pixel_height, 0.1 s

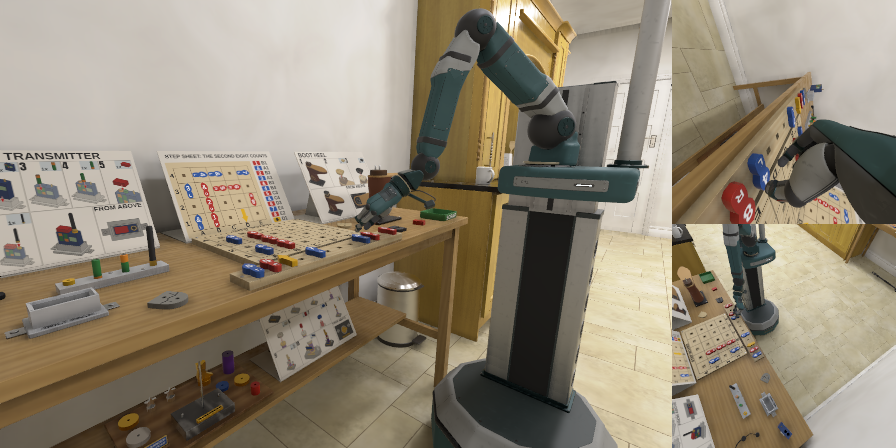R 77 208 928, -47 77 43, -67 0 -74, 13, tips 15 27 124, 16 66 126, 7 44 74. Base. Camera 250, 0 21 98, 100 -1 0

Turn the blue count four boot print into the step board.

R362233023500500500499t500500500i500500500m500500500 B500500500
